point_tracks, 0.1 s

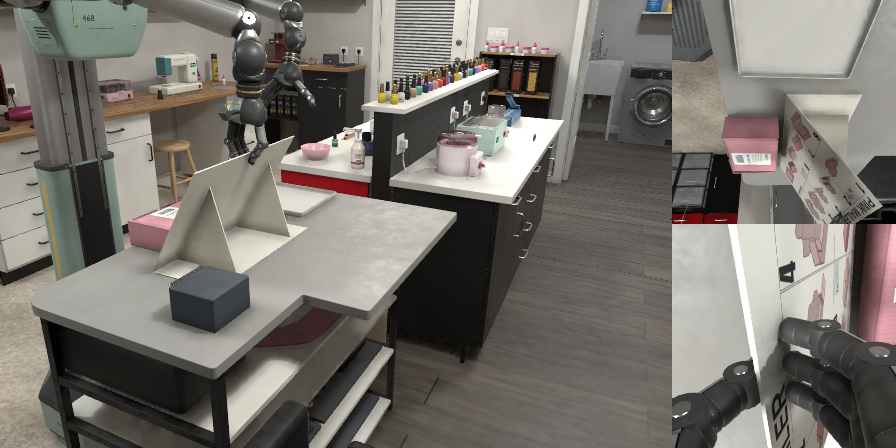R -216 -164 1355, -8 92 39, -90 -24 37, 1, tips 0 -13 145, 23 6 146, 0 6 145, -23 6 145. L -168 -374 1797, -14 99 -7, 89 10 -44, 126, tips 0 102 125, 23 -102 128, 0 -102 129, -23 -100 130. Base. Camera 588, 1 -93 -36
0: (247.3, 106.6, 1.308)
1: (249.9, 156.6, 1.351)
2: (242.5, 154.9, 1.359)
3: (0.000, -0.013, 0.145)
4: (0.023, 0.006, 0.146)
5: (0.000, 0.006, 0.145)
6: (-0.023, 0.006, 0.145)
10: (288.5, 71.3, 1.805)
11: (302.6, 107.4, 1.765)
12: (264.2, 107.2, 1.829)
13: (0.000, 0.102, 0.125)
14: (0.023, -0.102, 0.128)
15: (0.000, -0.102, 0.129)
16: (-0.023, -0.100, 0.130)
base: (0.000, 0.000, 0.000)

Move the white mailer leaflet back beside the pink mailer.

0: (247.0, 106.9, 1.309)
1: (250.0, 157.0, 1.351)
2: (242.4, 155.2, 1.360)
3: (0.000, -0.012, 0.145)
4: (0.023, 0.007, 0.146)
5: (0.000, 0.007, 0.145)
6: (-0.023, 0.007, 0.145)
10: (288.5, 71.3, 1.805)
11: (302.6, 107.4, 1.764)
12: (264.2, 107.2, 1.829)
13: (0.000, 0.103, 0.124)
14: (0.023, -0.103, 0.128)
15: (0.000, -0.102, 0.128)
16: (-0.023, -0.102, 0.128)
